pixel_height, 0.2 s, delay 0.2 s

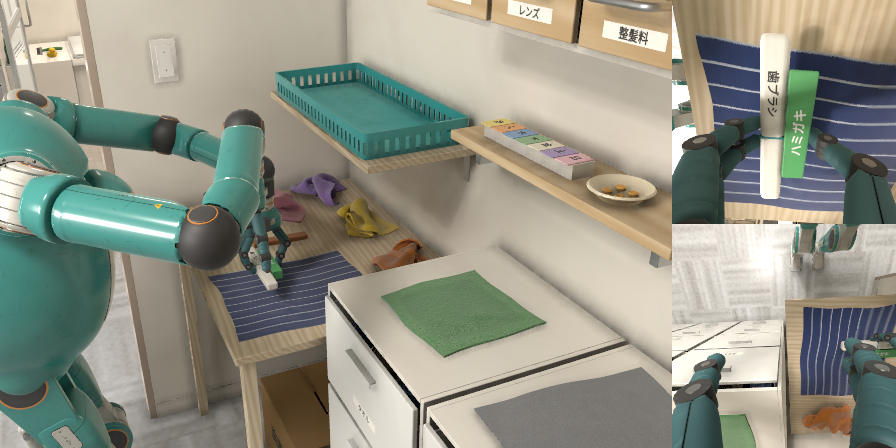R -171 619 1189, 0 100 0, -39 0 92, 126, tips 0 -75 146, 12 74 147, -12 74 147. L -189 805 1464, -1 100 0, 91 1 40, 47, tips 0 33 145, 12 -32 146, -12 -32 147. Base. Camera 868, -1 43 90, 100 3 0

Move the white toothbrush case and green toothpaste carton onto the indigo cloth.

R253246248 L268270060500500500485t500491498i500508499m500507499 B500500500
